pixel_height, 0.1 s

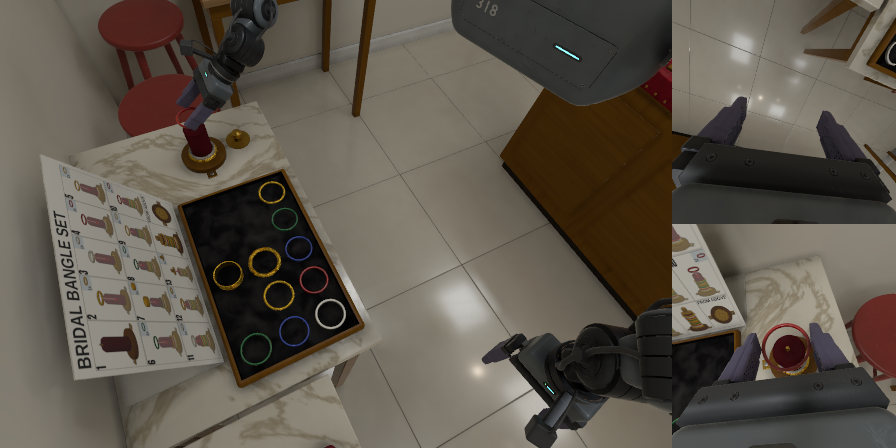R -315 670 666, -69 65 -31, -41 0 91, 66. L 302 601 68, -5 100 1, -59 -3 81, 94. Base. Camera 829, 4 87 49, 100 -5 0

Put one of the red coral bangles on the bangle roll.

R188114152500500500495 L517384228 B500500500
